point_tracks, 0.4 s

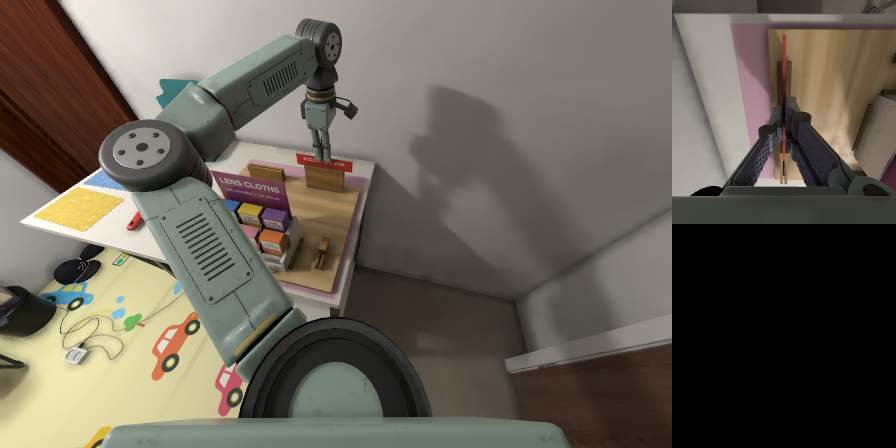R -34 -195 624, 0 62 78, -25 76 -60, 2. Base. Camera 501, 0 -63 -78
0: (320.6, 109.2, 0.530)
1: (323.8, 150.8, 0.631)
2: (321.6, 155.3, 0.617)
base: (0.000, 0.000, 0.000)

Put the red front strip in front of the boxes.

0: (311.0, 93.6, 0.475)
1: (317.5, 139.6, 0.580)
2: (315.2, 144.4, 0.569)
